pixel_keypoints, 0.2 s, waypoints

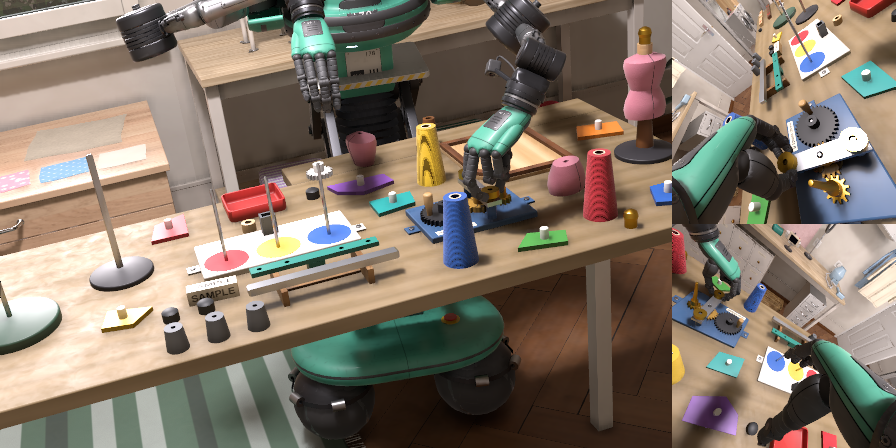R -11 -231 1604, 14 90 41, 10 40 -91, 96, tips 15 -12 123, 21 106 124, 4 106 125, -13 107 122, -28 104 102. L 255 -58 1480, 14 90 42, 87 -31 39, 21, tips 15 -30 124, 24 -65 125, 6 -66 125, -10 -40 64, -21 -39 57. Camera 671, -14 -90 -42

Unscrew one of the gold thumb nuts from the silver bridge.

R483207500 L647343500657441501648450500t502480493i498512496m500511496r500500497l501499497
